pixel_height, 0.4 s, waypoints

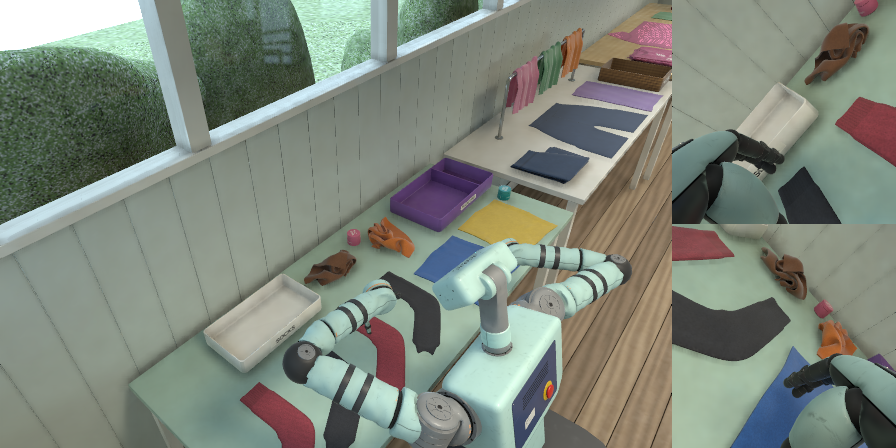R 407 1174 1223, 0 100 0, -75 0 66, 81, tips 13 -10 103, 18 89 104, 3 90 105. L 6 1096 995, 0 100 0, 73 0 -68, 81, tips 13 10 103, 18 -89 104, 3 -89 105. Base. Camera 1267, -3 59 80, 100 5 0

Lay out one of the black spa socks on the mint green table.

R472283093500500500500 L352332162501531500491t500496502i500505501m500503501 B500501500
